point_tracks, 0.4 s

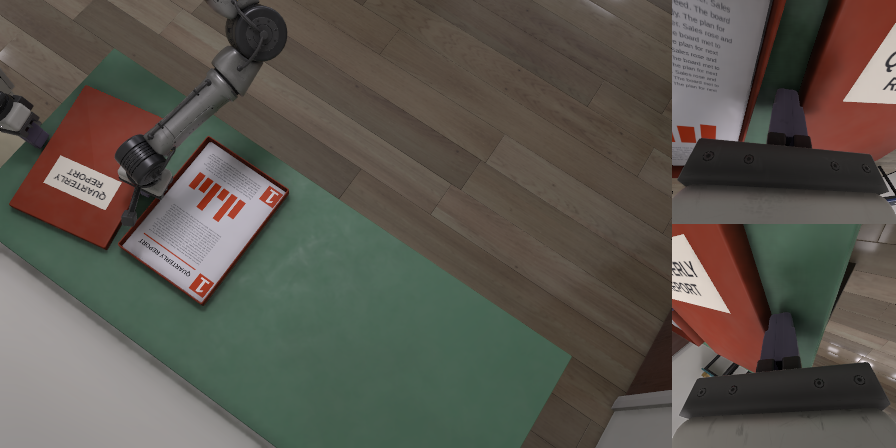R -652 -188 1457, 41 46 79, -82 -19 54, 0. L -404 -80 1430, -18 25 95, -90 -44 -6, 0. Base. Camera 2161, 6 -31 -95
0: (-6.8, 104.5, 1.362)
1: (40.4, 138.0, 1.451)
2: (35.2, 136.9, 1.462)
10: (142.7, 167.9, 1.316)
11: (143.5, 183.9, 1.430)
12: (152.0, 188.1, 1.431)
base: (0.000, 0.000, 0.000)

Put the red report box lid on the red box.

0: (-3.9, 106.2, 1.361)
1: (43.2, 139.6, 1.450)
2: (37.9, 138.4, 1.461)
10: (139.8, 166.3, 1.317)
11: (140.9, 182.5, 1.430)
12: (149.3, 186.6, 1.432)
